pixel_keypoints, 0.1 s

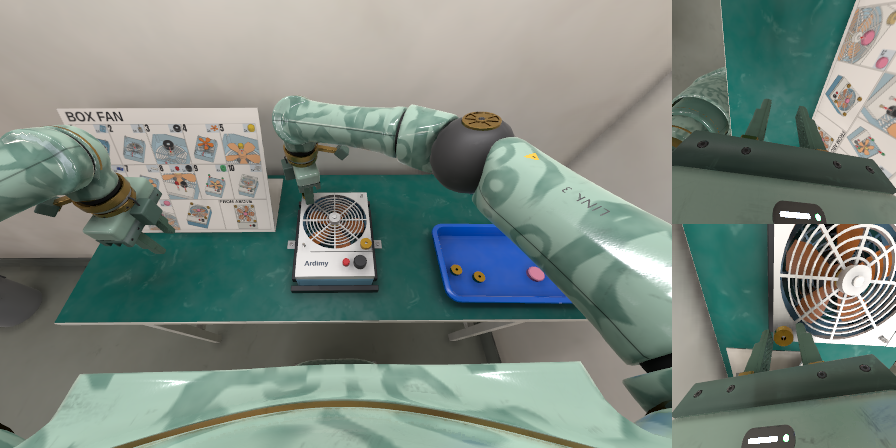R -72 -77 606, -1 52 85, 29 82 -50, 33. L -348 29 479, 0 53 85, 4 -85 53, 36. Base. Camera 563, 0 -53 -85

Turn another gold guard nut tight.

R466399500468440503473467497 L280466499332503499320539499 B500500500
